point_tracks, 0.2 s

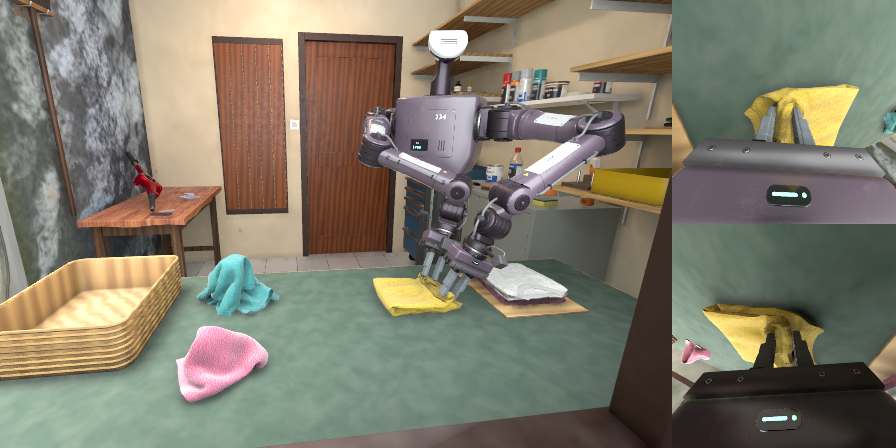R 279 149 1012, -36 92 -16, 91 39 16, 24. L 295 180 894, -43 87 25, -89 -37 -25, 24. Base. Camera 453, 0 -96 -27
0: (442.0, 236.1, 1.031)
1: (422.8, 270.8, 1.009)
2: (435.6, 276.2, 1.015)
10: (472.3, 253.1, 0.864)
11: (441.1, 289.2, 0.889)
12: (454.7, 294.6, 0.900)
base: (0.000, 0.000, 0.000)

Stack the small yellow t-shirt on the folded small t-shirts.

0: (443.1, 232.3, 1.031)
1: (427.2, 268.8, 1.009)
2: (440.4, 273.0, 1.015)
10: (474.1, 248.3, 0.861)
11: (445.9, 286.5, 0.889)
12: (460.3, 290.7, 0.899)
base: (0.000, 0.000, 0.001)
